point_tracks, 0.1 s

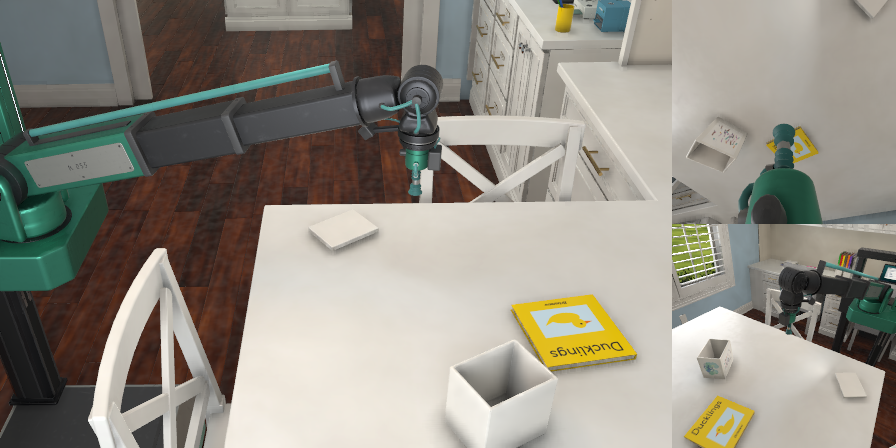R 141 -57 1235, 2 83 56, 17 -55 82, 40. Camera 911, -2 -83 -56
0: (417.5, 130.0, 1.168)
1: (413.0, 200.0, 1.210)
2: (415.5, 182.6, 1.259)

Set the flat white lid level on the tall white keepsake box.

0: (403.0, 132.0, 1.216)
1: (397.6, 199.1, 1.258)
2: (403.4, 182.7, 1.307)
